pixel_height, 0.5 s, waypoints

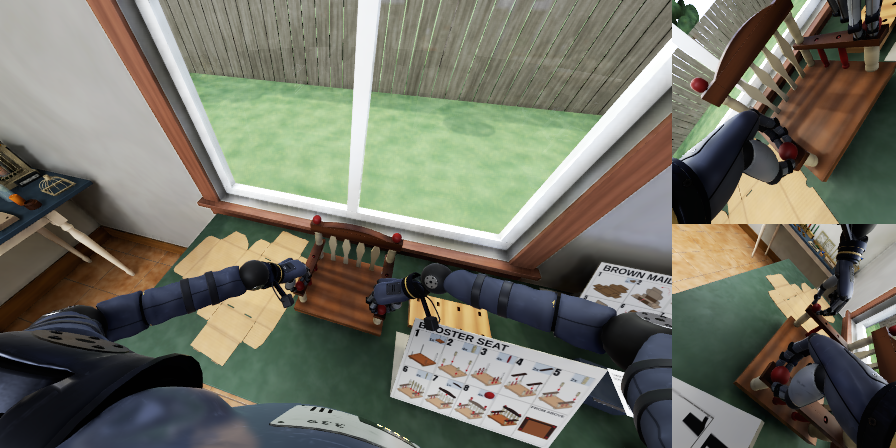R 143 704 261, 1 100 0, -99 1 13, 22, tips 16 29 124, 24 65 125, 6 65 125, -10 41 59, -21 40 53. L -120 703 338, 0 100 0, -68 0 -73, 22, tips 13 -29 124, 23 -67 125, 6 -65 124, -10 -41 57, -22 -41 52. Base. Head 14 49. Camera 877, 0 76 65, 100 0 0

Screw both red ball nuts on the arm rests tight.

R381308175501520501486t502518494i498491498m500491497r500501498l500500499 L299284176500519500485t504478493i499510497m500507498r499498498l500499499 B500500500 E500500
